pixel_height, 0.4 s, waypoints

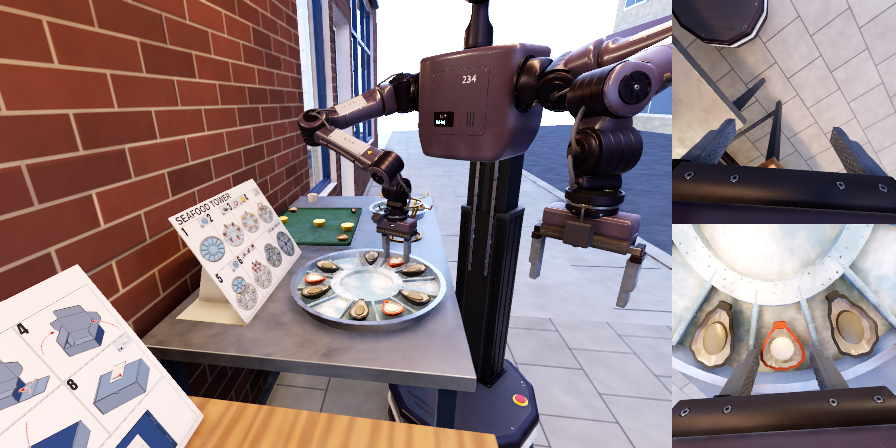R 161 440 951, 0 100 -1, -76 1 65, 58. L 367 286 488, 0 100 0, 63 0 -77, 110. Base. Camera 482, -2 33 95, 100 5 0

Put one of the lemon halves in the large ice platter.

R390243078500502501510 L575282196500500500500 B500500501
